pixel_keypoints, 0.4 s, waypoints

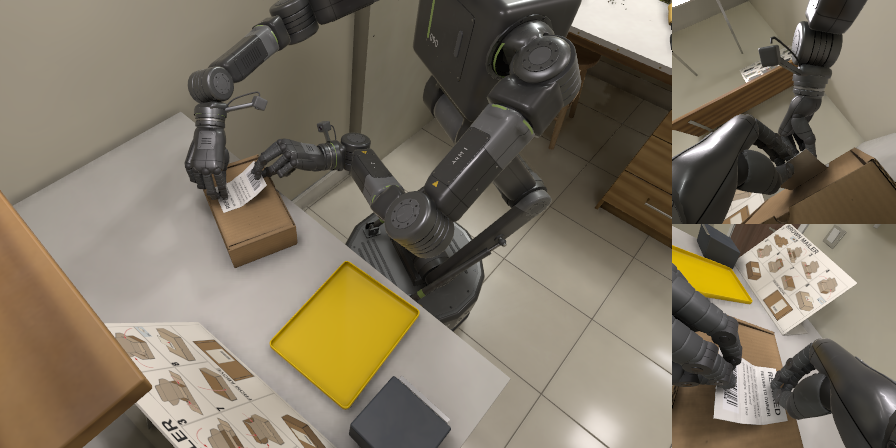R -247 -66 966, -1 76 65, -4 65 -76, 0, tips 16 42 123, 24 50 125, 6 49 125, -10 41 60, -22 41 55. L -165 -109 970, -83 55 12, 38 39 84, 0, tips 15 -43 123, 23 -52 125, 6 -52 124, -10 -43 55, -22 -41 51. Base. Camera 1664, 1 -58 -81

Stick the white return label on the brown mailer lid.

R383381510392447512390458507t504527486i495485493m499487492r500500499l501500499 L469376500t501471485i496518491m498515491r500501500l500500500 B500500500
